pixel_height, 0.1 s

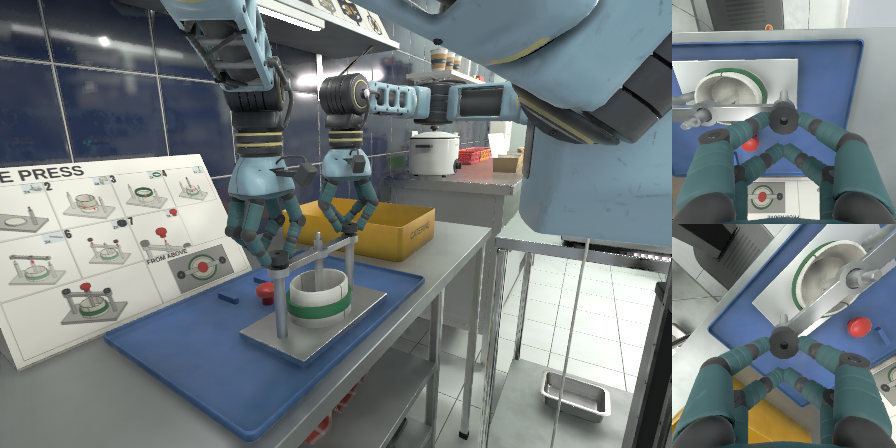R 16 162 631, 0 100 0, -97 0 -23, 24, tips 18 -20 130, 19 21 130, -19 5 126, -19 -6 126. L -101 162 474, 0 100 0, -60 0 -80, 25, tips 18 20 131, 19 -21 131, -19 -6 126, -19 6 126. Base. Camera 310, -1 25 97, 100 2 0

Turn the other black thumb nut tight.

R352221148500579500485t500521492i499470486m500488493r500513493 L275247149500578500485t500482494i500529487m500510494r500490495 B500500500
